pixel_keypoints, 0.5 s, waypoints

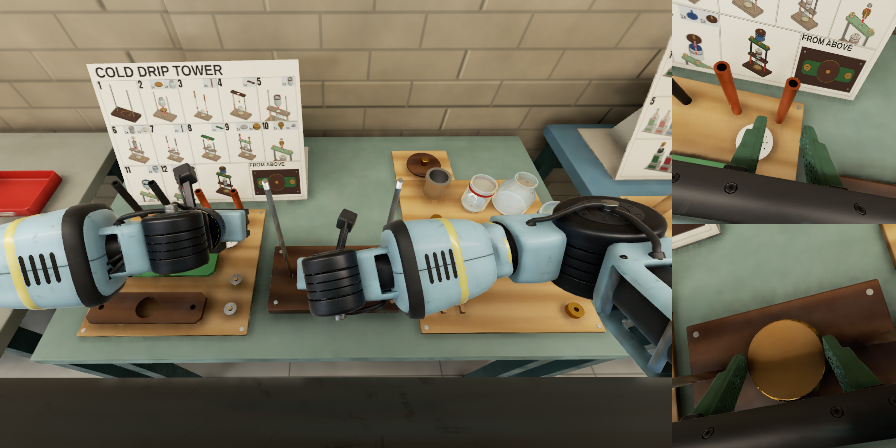R -4 84 581, -1 7 100, 100 1 0, 80. L -204 -17 593, -1 -18 98, 100 0 1, 37. Base. Head 0 55. Camera 571, 0 -57 -82

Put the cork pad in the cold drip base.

R497579521474569517520569517 B500500500
